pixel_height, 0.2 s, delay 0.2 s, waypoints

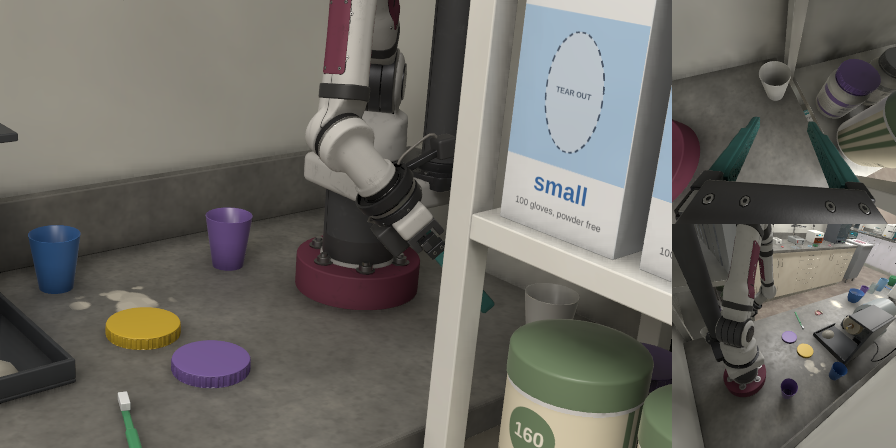R 182 452 1069, 66 73 17, 24 0 -97, 70. Camera 552, 2 34 94, 100 -6 0

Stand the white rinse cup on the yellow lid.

R500281101500501500500
